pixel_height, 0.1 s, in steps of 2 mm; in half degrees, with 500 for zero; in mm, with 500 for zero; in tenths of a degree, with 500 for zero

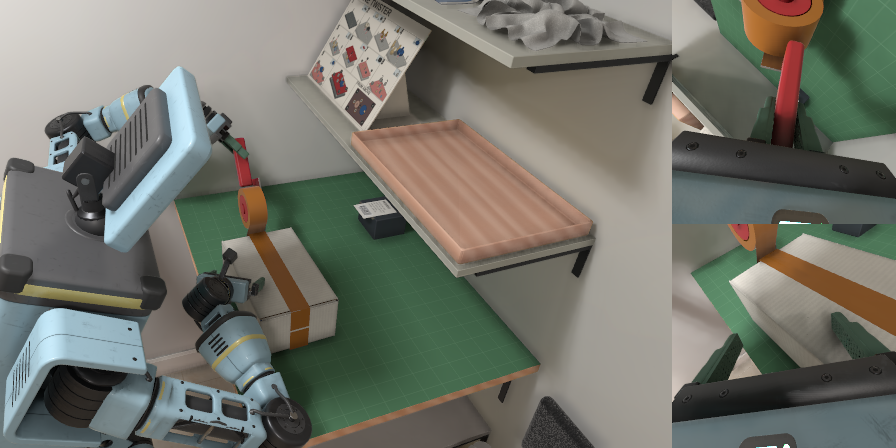R -172 904 1028, 17 47 87, 98 -3 -18, 110. L -200 745 1353, 75 65 -15, -35 57 74, 22. Base. Camera 1861, 4 58 82, 100 -7 0

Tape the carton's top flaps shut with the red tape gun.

R236279477499500502500 L242153559498500499478 B500500500
